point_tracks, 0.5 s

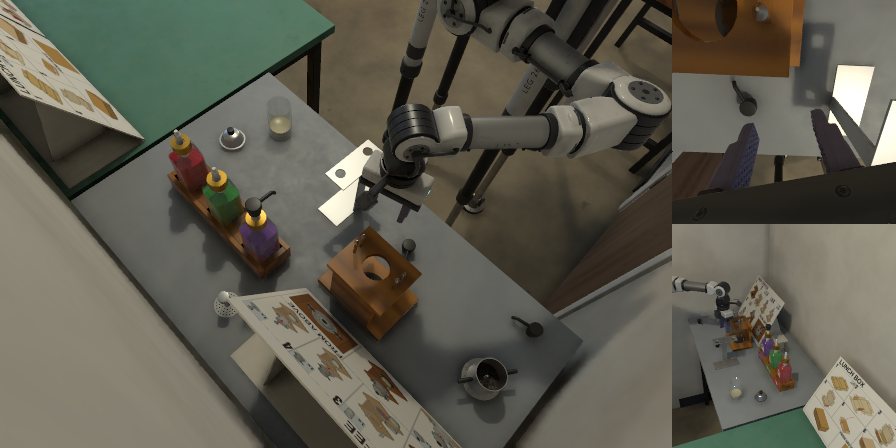R 95 -29 858, -6 45 89, -87 -47 18, 50. Base. Camera 899, 6 -45 -89
0: (398.2, 171.8, 0.751)
1: (403.4, 216.0, 0.852)
2: (369.8, 198.5, 0.864)
base: (0.000, 0.000, 0.000)

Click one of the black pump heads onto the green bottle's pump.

0: (426.4, 205.3, 0.815)
1: (429.0, 240.5, 0.918)
2: (395.5, 228.1, 0.926)
